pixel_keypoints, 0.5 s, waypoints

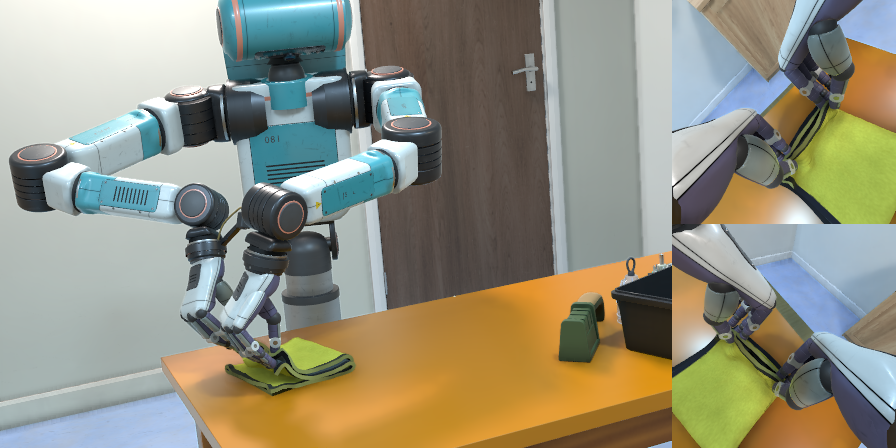R -154 182 1500, 56 80 21, -54 55 -64, 0, tips 15 41 123, 21 54 121, 4 49 123, -13 48 120, -28 50 106. L -101 193 1412, 42 86 30, 87 -47 12, 0, tips 17 -38 123, 22 -53 121, 5 -52 125, -13 -48 119, -27 -50 106. Camera 507, -10 -98 -20

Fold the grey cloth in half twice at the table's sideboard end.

R350598495401679498393692498t502521491i499489496m501494497l500500501 L388609498435702499423713499t500479490i498511496m500509496r500500500l500500500
